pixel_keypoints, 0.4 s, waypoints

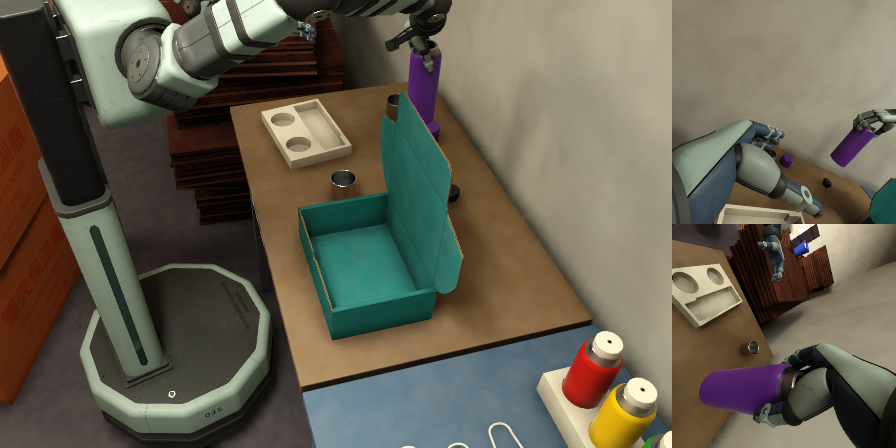R 173 -329 1223, 29 61 74, -26 -69 67, 54, tips 13 4 105, 18 70 105, 4 71 105, -10 67 102. L -98 -435 1438, 56 68 -48, -83 40 -40, 81, tips 13 10 103, 18 -89 104, 3 -90 105, -11 -90 102. Base. Camera 1673, 1 -71 -71

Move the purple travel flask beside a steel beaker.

R519247584532333574536309564t502542490i499477496m500487498r500496499 L465258489474310486510290485i500500500m500500500 B500500500
